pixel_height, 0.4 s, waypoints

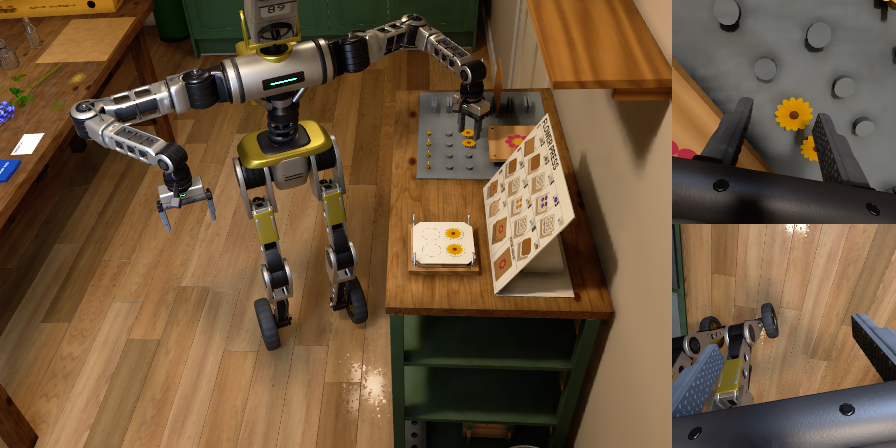R -476 1128 1309, 0 100 0, -95 0 -31, 110. L 324 1174 1706, 0 100 0, -62 0 78, 52. Base. Camera 1253, -5 67 74, 100 8 0

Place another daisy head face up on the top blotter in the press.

R190220124 L468132056501500500500 B500500500
